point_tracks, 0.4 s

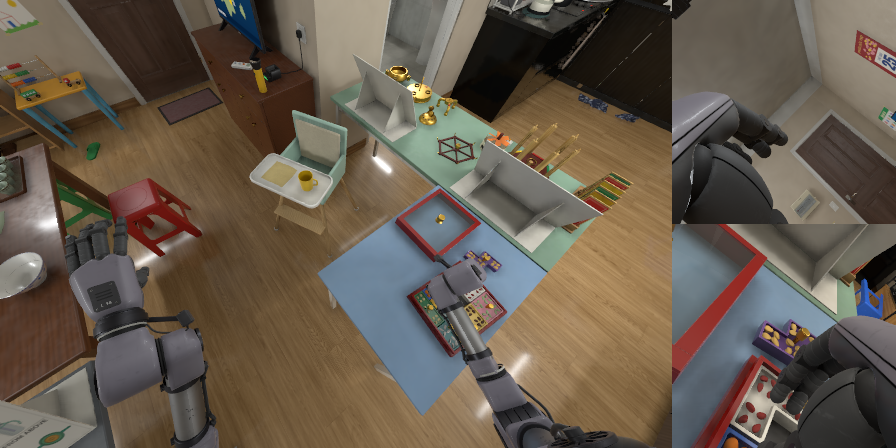R 427 181 791, 4 50 87, 86 -46 23, 30, tips 15 25 124, 22 69 125, 5 70 125, -11 40 65, -27 38 58. L -409 49 445, -51 -42 75, 5 86 51, 96, tips 15 12 123, 26 -105 124, 5 -106 125, -16 -106 122, -40 -102 103. Base. Camera 863, 0 -48 -88
0: (472.5, 262.4, 0.687)
1: (450.6, 277.8, 0.785)
2: (460.9, 270.6, 0.796)
3: (0.015, 0.025, 0.124)
4: (0.022, 0.069, 0.125)
5: (0.005, 0.070, 0.125)
6: (-0.011, 0.040, 0.065)
7: (-0.027, 0.038, 0.058)
10: (114.8, 285.8, 0.354)
11: (143.3, 269.8, 0.474)
12: (112.5, 222.8, 0.415)
13: (0.015, 0.012, 0.123)
14: (0.026, -0.105, 0.124)
15: (0.005, -0.106, 0.125)
16: (-0.016, -0.106, 0.122)
17: (-0.040, -0.102, 0.103)
base: (0.000, 0.000, 0.000)

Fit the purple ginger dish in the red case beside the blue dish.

0: (488.3, 254.4, 0.699)
1: (467.2, 272.1, 0.794)
2: (471.1, 260.7, 0.814)
4: (0.022, 0.070, 0.125)
5: (0.005, 0.069, 0.125)
6: (-0.011, 0.040, 0.066)
7: (-0.027, 0.038, 0.059)
10: (114.8, 285.7, 0.354)
11: (143.2, 269.9, 0.474)
12: (112.4, 222.8, 0.415)
